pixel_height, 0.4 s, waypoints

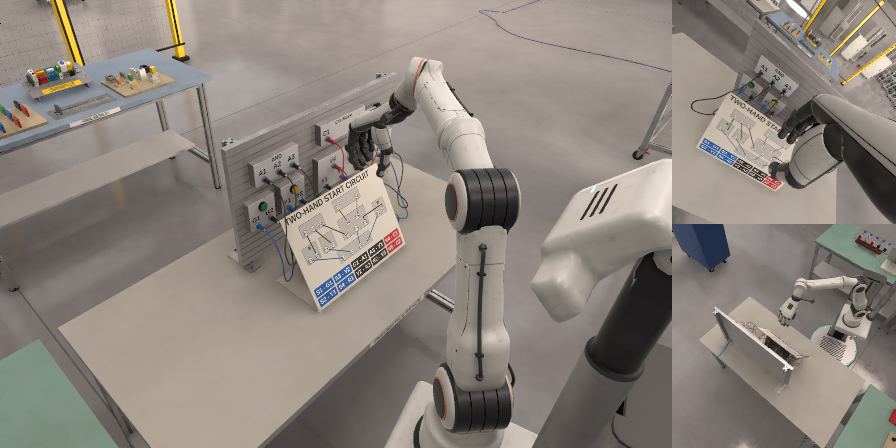R 93 682 1095, 4 100 -4, -74 6 66, 50, tips 21 31 177, 30 102 178, 6 102 178, -18 103 173, -39 106 155. Base. Camera 1093, 0 63 78, 100 -1 0

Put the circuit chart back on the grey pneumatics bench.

R380168420498500499500t500500500l500500500 B500500500
